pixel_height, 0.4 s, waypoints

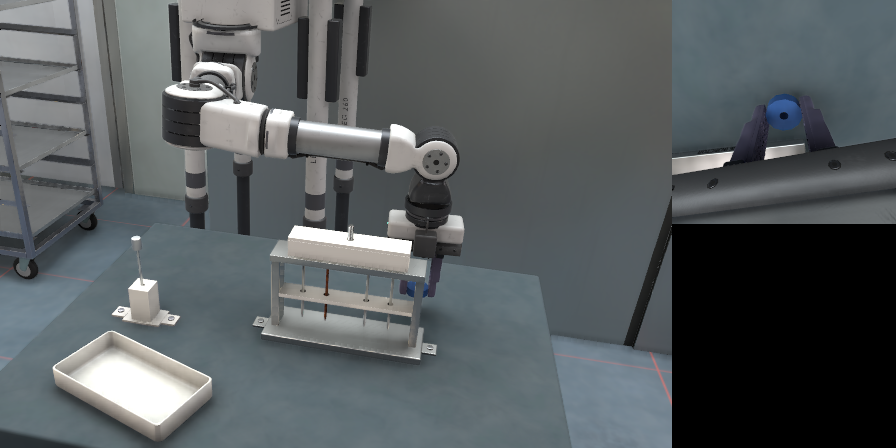R 156 521 830, 0 100 0, 99 0 -11, 33. Base. Camera 562, 2 45 89, 100 -5 0

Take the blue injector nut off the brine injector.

R415299014500507499491 B500500500
